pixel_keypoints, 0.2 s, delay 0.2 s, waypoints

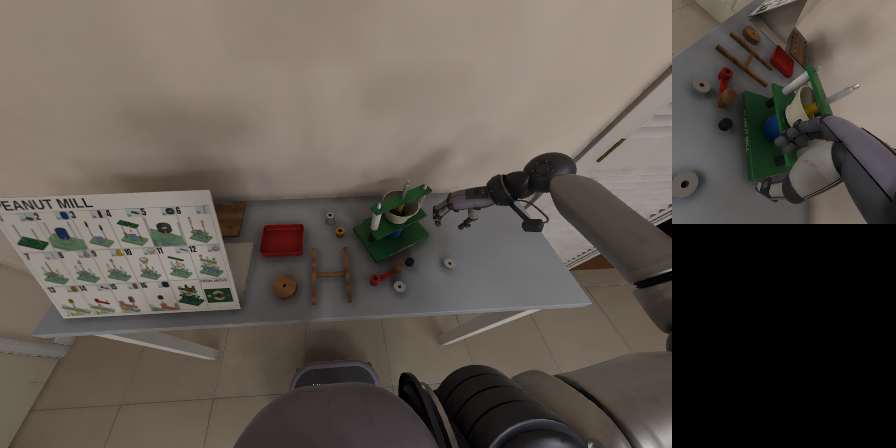R 282 -2 551, 1 59 81, -95 -26 20, 40, tips 12 13 105, 21 65 105, 5 66 106, -8 34 55. Base. Head -4 54. Camera 573, 0 -59 -81

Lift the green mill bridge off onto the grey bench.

R615366408605450406582426445t500500500m500500500r500500500 B500500500
